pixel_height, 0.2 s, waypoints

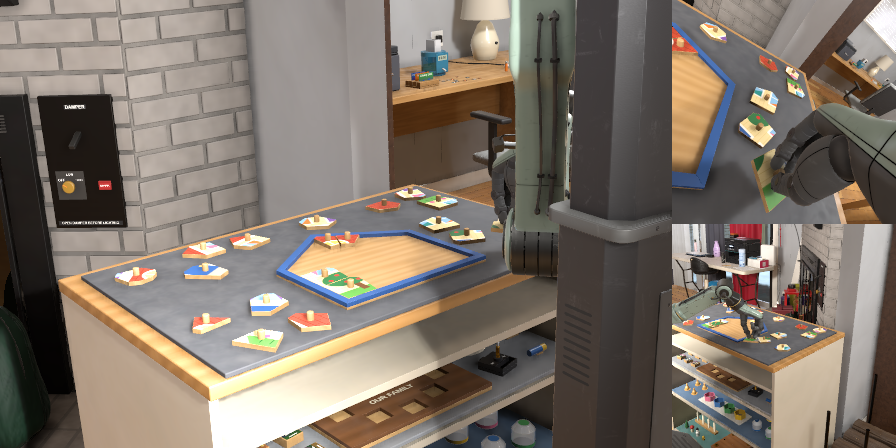R 311 539 1647, 1 100 0, -24 0 97, 3, tips 19 45 149, 31 67 150, 8 67 150, -13 49 76. Base. Camera 615, -1 31 95, 100 5 0

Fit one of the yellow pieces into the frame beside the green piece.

R490220076500511501497t500502499i499499500m500499500r500500501 B500500500
